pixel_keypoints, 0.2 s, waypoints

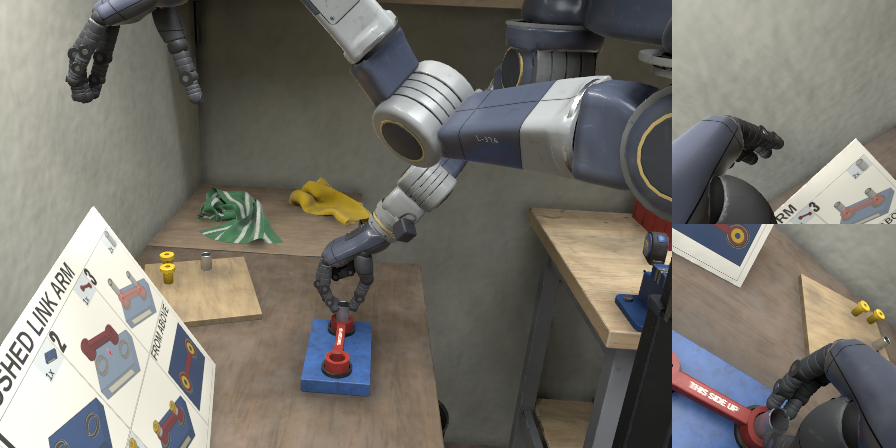R 13 127 973, -4 93 37, -99 -8 10, 14, tips 15 33 124, 24 61 125, 6 62 125, -10 43 56, -22 41 51. L -216 -149 675, -4 93 37, 100 4 -1, 96, tips 15 12 123, 21 -106 124, 4 -106 125, -13 -107 122, -28 -104 102. Base. Camera 1415, 4 -93 -37

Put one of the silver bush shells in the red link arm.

R510518502513620503501618501t502515496i498491497m500493497r500500500l501499501 L298135500358304500256298500 B500500500
